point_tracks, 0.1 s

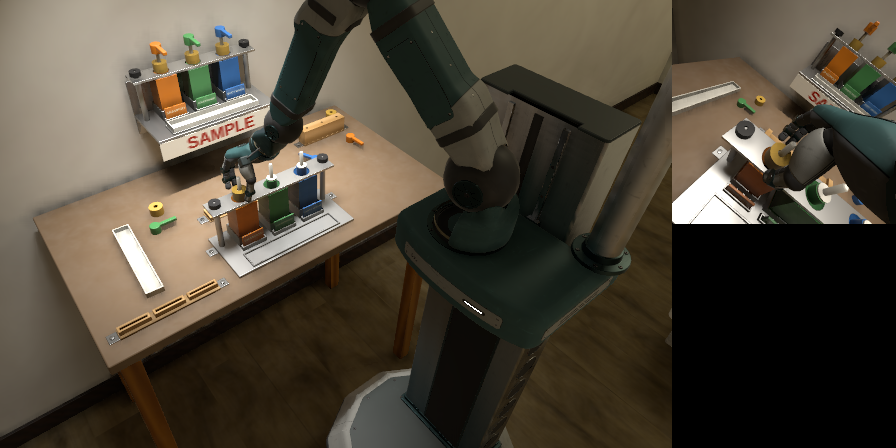R -218 -77 1168, -14 80 58, -69 -50 53, 49, tips 15 15 124, 21 79 125, 4 78 125. Base. Camera 1720, 2 -74 -67
0: (239.9, 141.2, 1.099)
1: (247.5, 196.1, 1.150)
2: (229.4, 182.0, 1.186)
3: (0.015, 0.015, 0.124)
4: (0.021, 0.079, 0.125)
5: (0.004, 0.078, 0.125)
base: (0.000, 0.000, 0.000)

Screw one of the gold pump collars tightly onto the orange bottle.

0: (239.4, 141.3, 1.098)
1: (247.6, 195.9, 1.150)
2: (229.3, 182.1, 1.186)
3: (0.015, 0.016, 0.124)
